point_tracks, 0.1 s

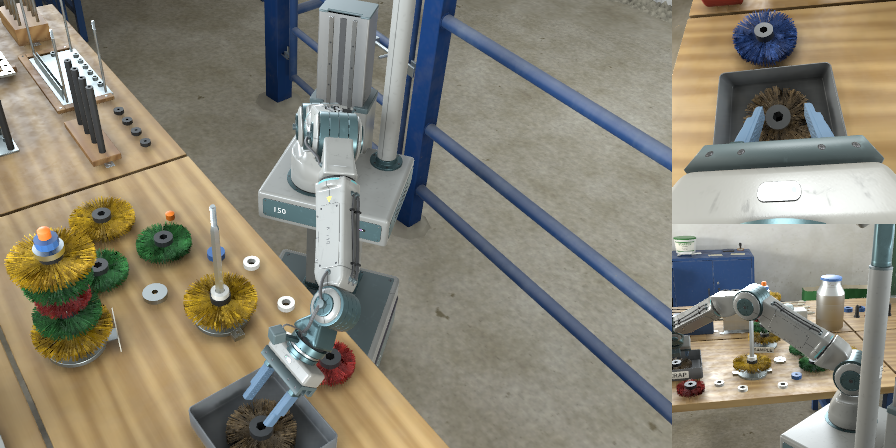R -134 325 1249, -60 79 13, -60 -55 59, 58. Base. Camera 1944, 5 -76 -65
0: (299.7, 353.5, 1.234)
1: (271.9, 420.8, 1.226)
2: (248.5, 390.3, 1.272)
base: (0.000, 0.000, 0.000)

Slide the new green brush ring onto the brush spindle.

0: (298.8, 331.1, 1.254)
1: (267.0, 394.6, 1.251)
2: (248.1, 363.7, 1.300)
